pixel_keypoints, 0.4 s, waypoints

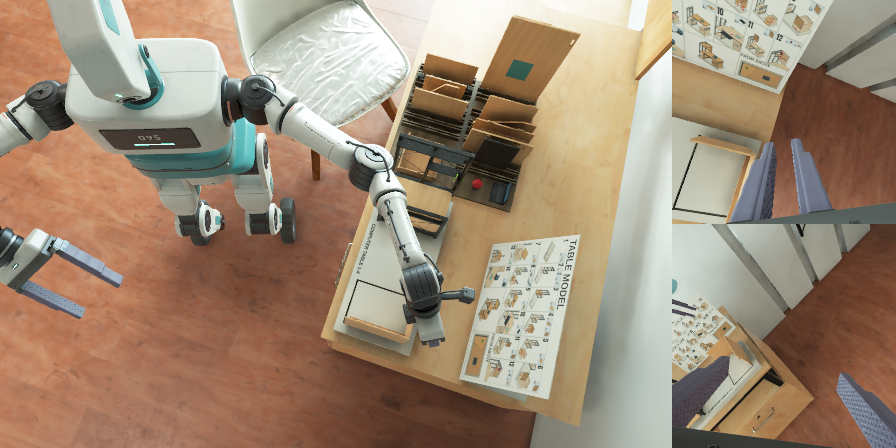R -481 144 989, 66 55 51, -75 52 41, 128. L 218 254 1120, 24 56 79, 10 80 -60, 19. Base. Camera 1482, -1 -31 -95

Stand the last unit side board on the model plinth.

R203560500 L589633500596678500593654500 B500500526
